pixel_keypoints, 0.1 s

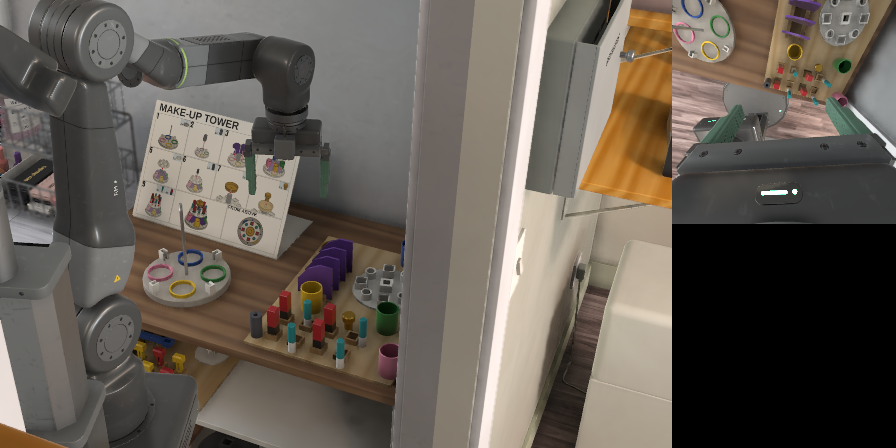R -81 -61 1610, -1 84 54, 100 5 -5, 110. Base. Camera 1126, 1 -84 -55

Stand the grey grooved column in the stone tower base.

R471345516446440511498442514
